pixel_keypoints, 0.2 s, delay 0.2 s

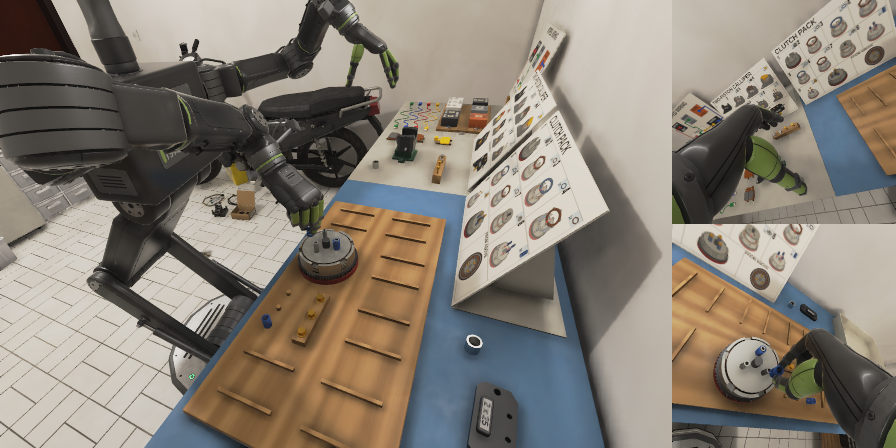R -56 7 619, 7 80 60, 81 30 -50, 3, tips 15 33 124, 16 57 126, 6 45 63, -10 41 57, -22 41 51. L 92 -374 800, 6 80 60, -97 -9 23, 96, tips 15 12 123, 21 -106 124, 4 -106 125, -13 -107 122, -28 -104 102. Base. Camera 505, -7 -80 -60

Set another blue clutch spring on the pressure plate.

R478416563482490552489492560t502512497i502488496m500500500r499501499l500501499 L534210501 B500500500
